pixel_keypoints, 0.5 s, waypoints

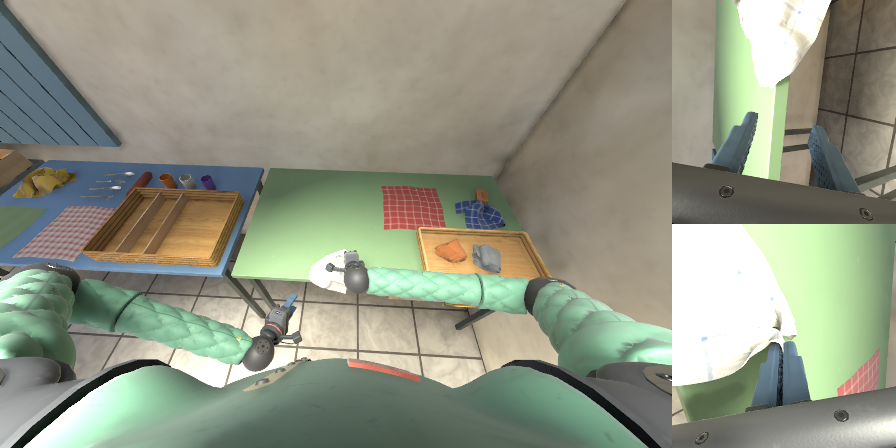R 50 143 913, -9 -15 98, -7 -99 -16, 2. L -155 288 815, 31 -37 88, -15 89 43, 50. Base. Head 0 52. Camera 1667, 0 -61 -79

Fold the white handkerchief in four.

R516550526514544523514541526 L439655500 B500500500 E501500
